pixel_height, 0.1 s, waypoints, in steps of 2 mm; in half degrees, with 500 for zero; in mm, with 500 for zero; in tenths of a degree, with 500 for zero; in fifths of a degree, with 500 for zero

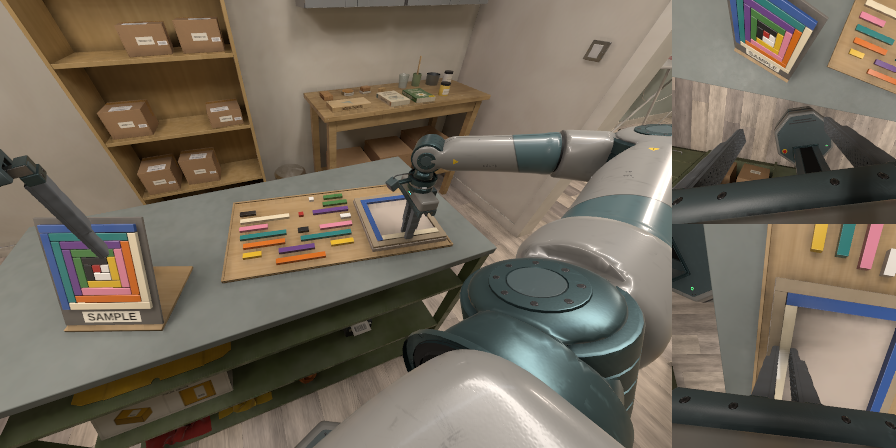R 216 538 523, 0 100 0, -19 0 98, 17. L -377 257 176, 0 100 0, 77 0 64, 128. Base. Head -40 44. Camera 1440, 0 69 72, 100 0 0

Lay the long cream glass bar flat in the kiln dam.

R406231451500500501483 L029274592500500500500 B501500501 E501500
